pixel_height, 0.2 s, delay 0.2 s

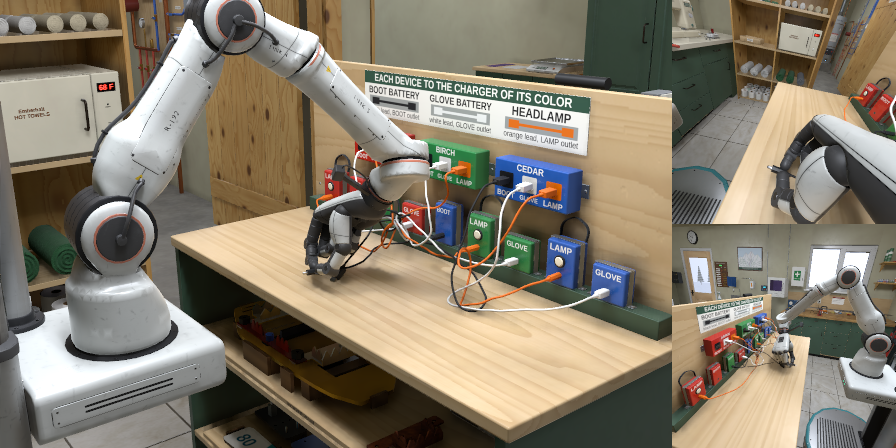R -51 545 1427, -34 92 -20, -44 3 90, 0, tips 25 52 155, 26 76 157, 9 64 88, -15 62 79, -32 60 72. Base. Camera 570, -1 30 95, 100 2 0

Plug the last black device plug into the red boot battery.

R307266029500534494501t503524487i505477485m500500500r500500499l500500500 B500500500
